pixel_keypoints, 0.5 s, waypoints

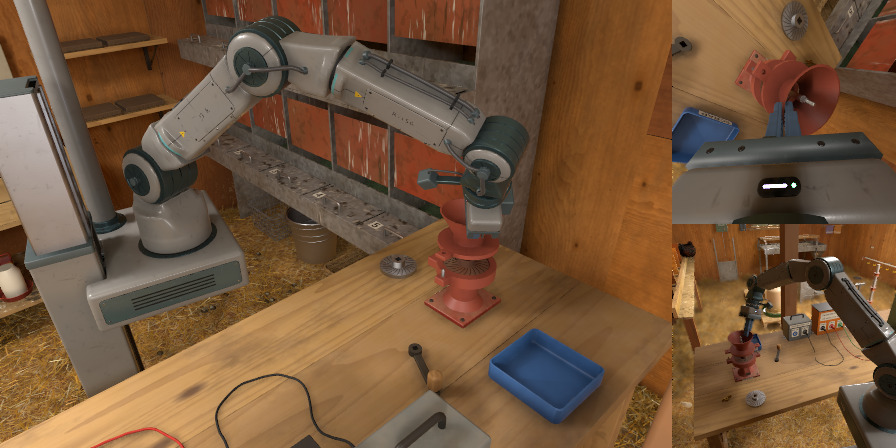R 239 10 833, 11 49 86, 8 -87 48, 3. Base. Camera 638, -6 -87 -50

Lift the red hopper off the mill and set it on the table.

R651352422638431435636418432 B500500500
